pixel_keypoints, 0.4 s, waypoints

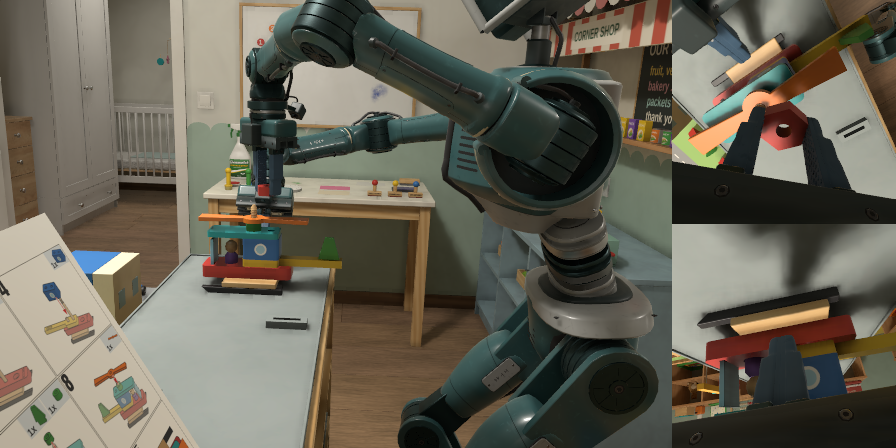R -150 40 1145, -6 89 -45, 100 6 -2, 0. L -122 -67 1046, -2 97 24, 67 19 -72, 34. Base. Camera 391, 3 -97 -24

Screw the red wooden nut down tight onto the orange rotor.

R430452498418530498431531498 L429344502432446515426443491 B500500500
